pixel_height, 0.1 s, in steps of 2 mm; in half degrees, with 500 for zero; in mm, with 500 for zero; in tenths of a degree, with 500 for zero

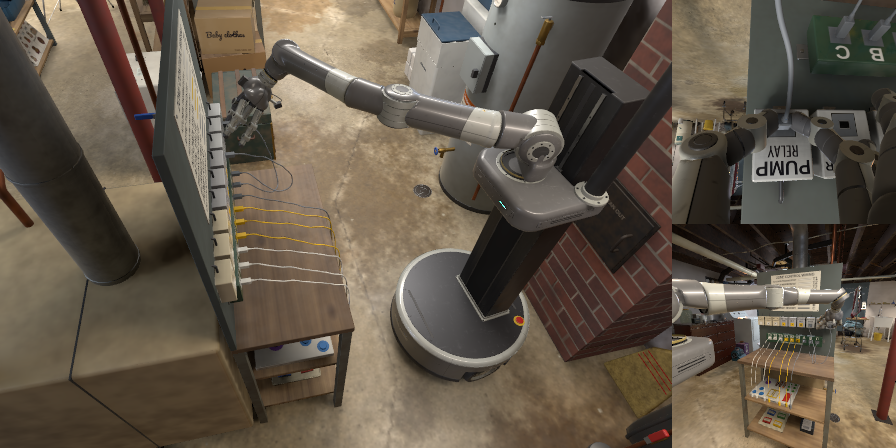R -317 866 1141, -67 69 -26, 30 -6 -95, 8, tips 0 -16 175, 30 95 176, 0 15 178, -30 96 176. Base. Camera 1919, 3 77 63, 100 -3 0

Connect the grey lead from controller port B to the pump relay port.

R230120526500501501492t500502499i500500500m500495499r500499501 B500500500
